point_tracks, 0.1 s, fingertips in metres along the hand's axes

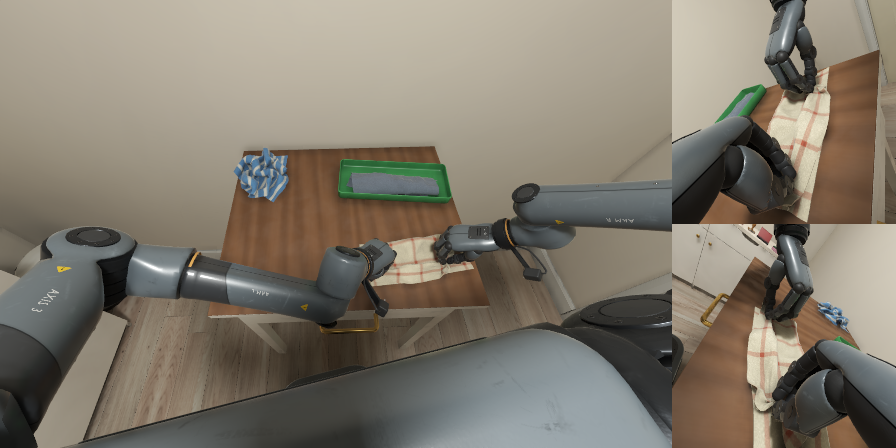R 281 88 678, -7 53 85, -95 -30 11, 0, tips 17 42 122, 24 56 124, 6 56 124, -13 52 121. L 101 117 659, 5 51 86, -66 66 -35, 0, tips 17 -44 121, 24 -53 123, 6 -56 123, -13 -52 121. Base. Head -13 56. Camera 1438, 0 -55 -83
0: (470.9, 234.7, 0.577)
1: (451.3, 259.7, 0.677)
2: (443.3, 257.2, 0.679)
3 thumb: (0.017, 0.042, 0.122)
4 index: (0.024, 0.056, 0.124)
5 middle: (0.006, 0.056, 0.124)
6 ring: (-0.013, 0.052, 0.121)
10: (381.4, 250.5, 0.556)
11: (373.9, 274.2, 0.655)
12: (378.9, 268.3, 0.662)
13 thumb: (0.017, -0.044, 0.121)
14 index: (0.024, -0.053, 0.123)
15 middle: (0.006, -0.056, 0.123)
16 ring: (-0.013, -0.052, 0.121)
base: (0.000, 0.000, 0.000)
head: (-0.223, 0.985)

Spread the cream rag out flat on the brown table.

0: (471.1, 233.8, 0.576)
1: (451.5, 258.9, 0.676)
2: (443.5, 256.4, 0.678)
3 thumb: (0.019, 0.052, 0.118)
4 index: (0.023, 0.049, 0.122)
5 middle: (0.006, 0.053, 0.123)
10: (381.2, 249.2, 0.555)
11: (373.7, 273.4, 0.655)
12: (378.8, 267.4, 0.662)
13 thumb: (0.018, -0.050, 0.118)
14 index: (0.023, -0.049, 0.122)
15 middle: (0.006, -0.054, 0.123)
16 ring: (-0.013, -0.053, 0.121)
